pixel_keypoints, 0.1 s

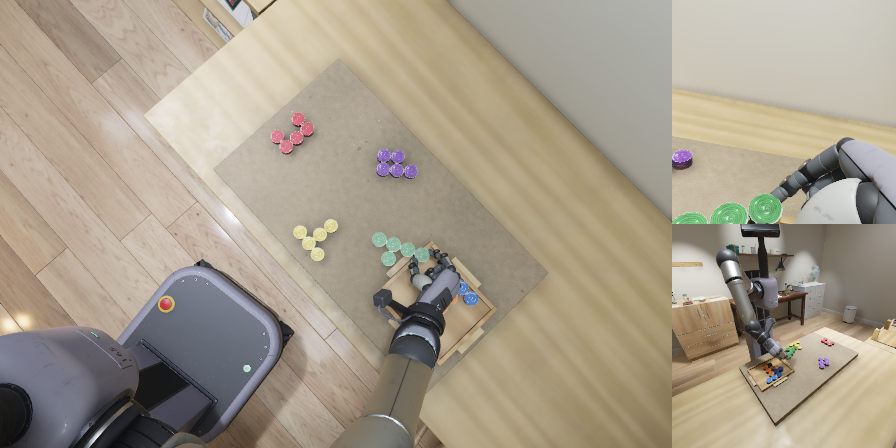R 148 57 901, -23 -49 84, 90 -43 0, 10, tips 12 23 105, 13 54 106, 6 38 53, -9 36 47. Base. Camera 998, 1 -13 -99

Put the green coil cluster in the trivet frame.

R609635494584565496596560495t501512497i502489497m500499501r500500500 B500500500
